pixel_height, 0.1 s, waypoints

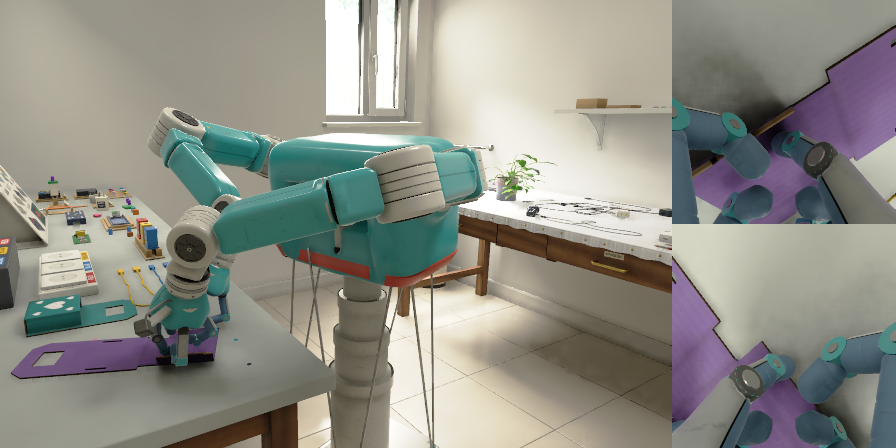R -266 363 786, -43 89 -13, 88 45 16, 5, tips 0 0 123, 19 0 91, 0 19 91, -19 0 91. L -257 359 679, -32 92 22, -85 -18 -49, 4, tips 0 -1 123, 19 0 91, 0 -19 91, -19 0 91. Base. Camera 375, 0 22 98, 100 0 0

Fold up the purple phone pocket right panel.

R185323013457497488501t500499501i500500500m500500501r500500500 L171356005501501499506t500506503i499500501m500499500r501500501 B500500500
